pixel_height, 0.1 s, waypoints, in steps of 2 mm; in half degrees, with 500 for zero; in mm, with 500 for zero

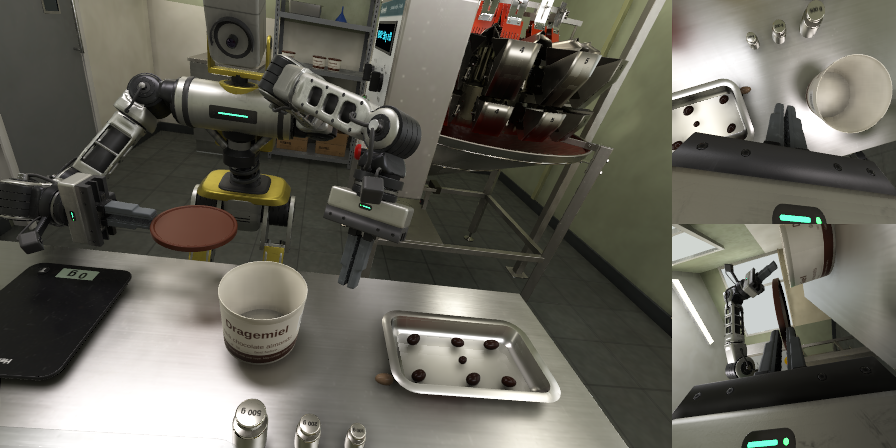R -270 327 507, 100 0 -5, 0 100 0, 9. L 66 310 393, -13 93 -34, -89 4 45, 4. Camera 1355, 7 50 87, 99 -15 0

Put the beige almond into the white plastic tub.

R146218514500500500497 L351283519496478499503
